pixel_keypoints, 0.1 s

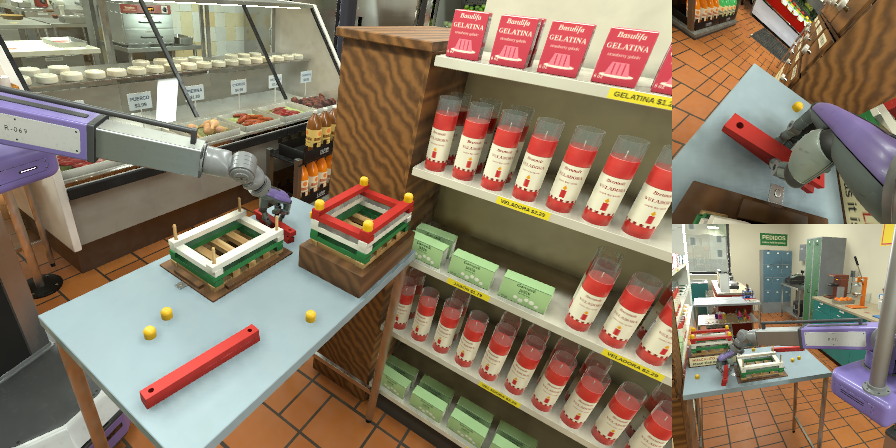R -189 -15 1223, -9 86 51, 72 -29 62, 19, tips 15 28 122, 24 62 123, 6 63 123, -8 30 73, -17 31 64. Base. Camera 656, 9 -86 -50

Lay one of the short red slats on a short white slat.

R438419480435476484441473477t502517494i499491498m500492497r500499496l501499496 B500500500
